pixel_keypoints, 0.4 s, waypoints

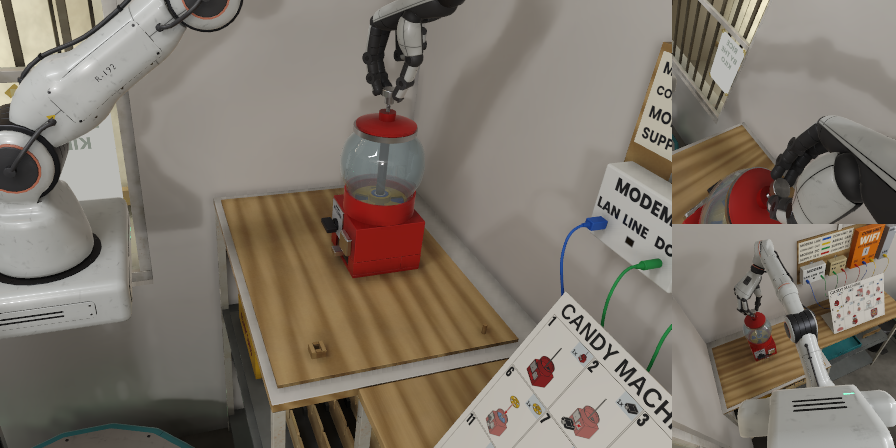R 99 -250 1073, -8 84 53, -61 -46 65, 21, tips 21 45 176, 34 86 178, 9 88 177, -14 61 79, -31 59 72. Base. Camera 701, 5 -86 -51

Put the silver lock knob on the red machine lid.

R561201504557304508548298499t502522493i498489496m500489495r500500500l501500500 B500500500
